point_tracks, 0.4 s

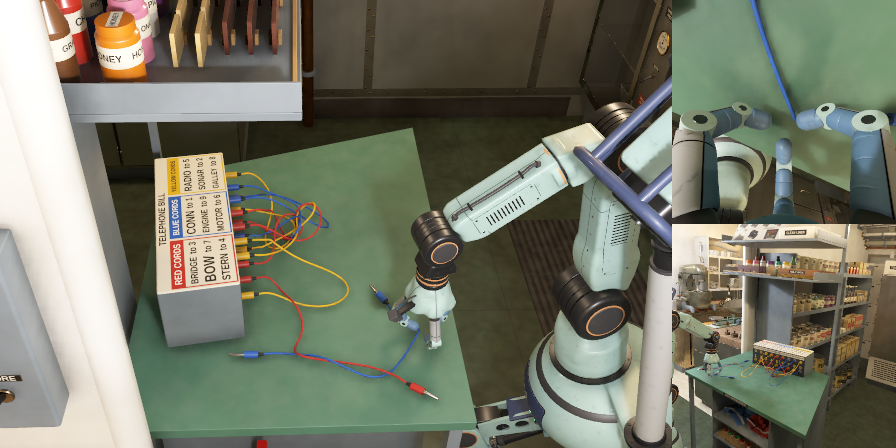R 175 211 1446, 1 74 67, -16 -67 73, 29, tips 0 -22 132, 19 12 132, -19 11 133. Base. Camera 1112, 2 -76 -65
0: (429.6, 289.3, 1.365)
1: (427.8, 340.8, 1.428)
2: (421.6, 321.5, 1.464)
3: (0.000, -0.022, 0.132)
4: (0.019, 0.012, 0.132)
5: (-0.019, 0.011, 0.133)
base: (0.000, 0.000, 0.000)

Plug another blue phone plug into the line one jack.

0: (404.4, 279.0, 1.328)
1: (407.8, 330.1, 1.396)
2: (393.6, 312.6, 1.426)
4: (0.020, 0.011, 0.133)
5: (-0.020, 0.012, 0.133)
